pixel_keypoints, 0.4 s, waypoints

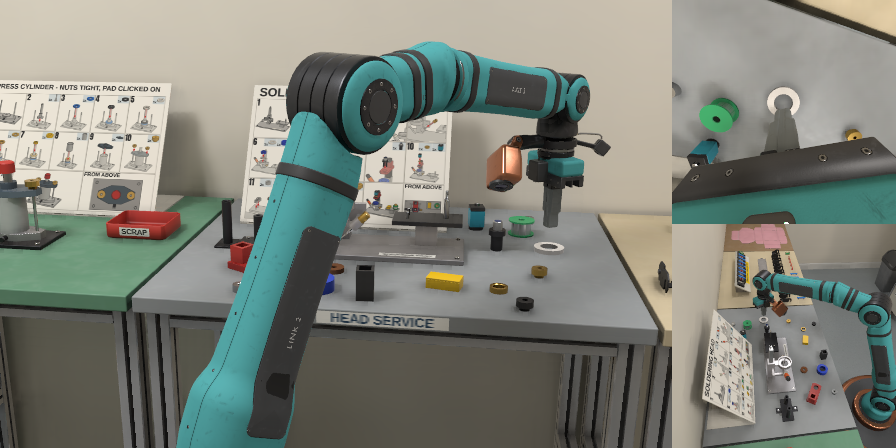R 392 -7 1466, 0 96 28, 33 26 -91, 0. Camera 468, 0 -96 -28

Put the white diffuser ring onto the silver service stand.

R715433509707525509713529509
